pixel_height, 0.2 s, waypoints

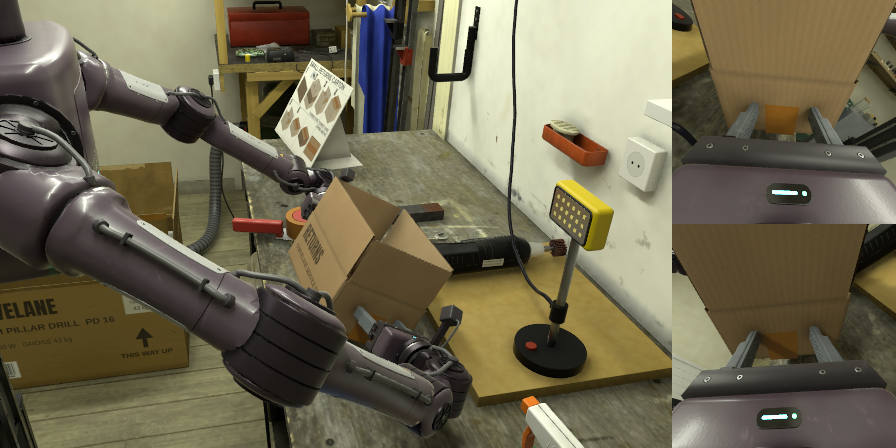R 83 622 789, -35 18 92, 83 52 21, 71. L 3 619 1052, 16 17 -97, -83 -52 -22, 70. Base. Camera 765, 1 48 88, 100 -1 0

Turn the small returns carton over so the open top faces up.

R375322131493491476499 L335250129520505484499 B500500500
